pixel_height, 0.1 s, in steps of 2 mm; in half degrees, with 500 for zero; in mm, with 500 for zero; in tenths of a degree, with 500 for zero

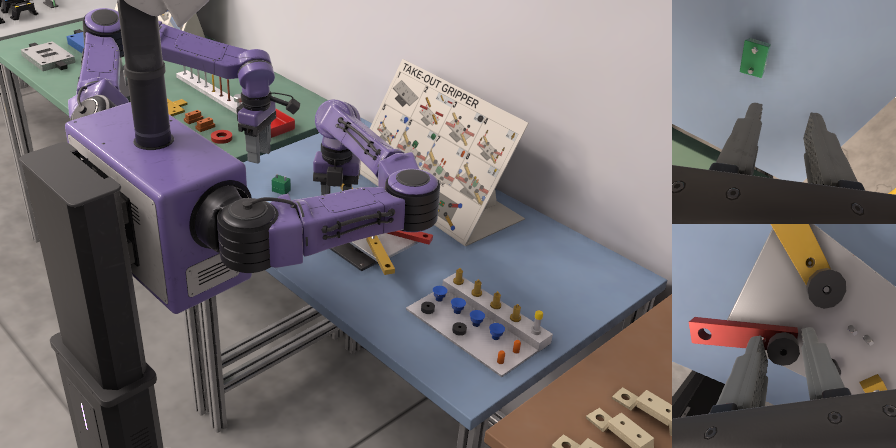R 13 989 1532, 0 100 0, 99 0 -13, 34. L -169 967 1727, 1 100 0, -41 0 -91, 40. Base. Camera 1938, 1 56 83, 100 -1 0

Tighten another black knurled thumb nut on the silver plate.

R335206474500438500500 L258152485 B500500500
